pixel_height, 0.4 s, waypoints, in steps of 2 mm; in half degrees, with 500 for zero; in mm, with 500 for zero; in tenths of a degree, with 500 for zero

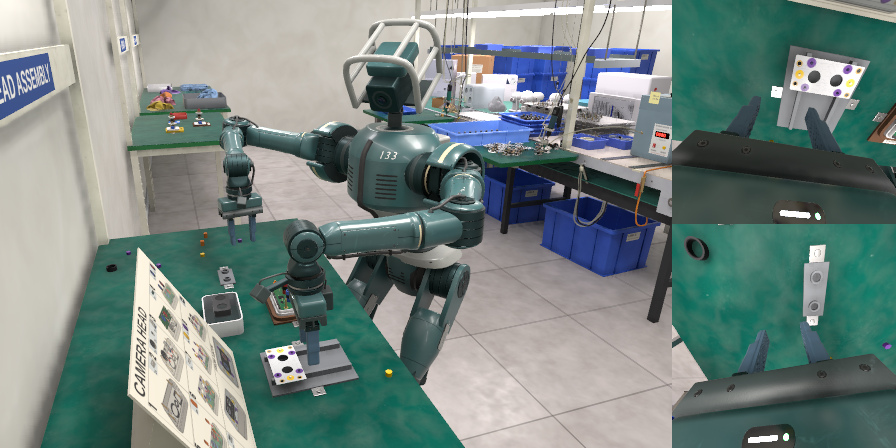R -260 538 1293, 0 100 1, -89 1 -46, 45. L -50 539 781, 2 100 0, -25 1 97, 63. Base. Camera 1434, 0 36 93, 100 0 0

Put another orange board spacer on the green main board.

R242237448500500500500 L308345448500499500500 B508505428
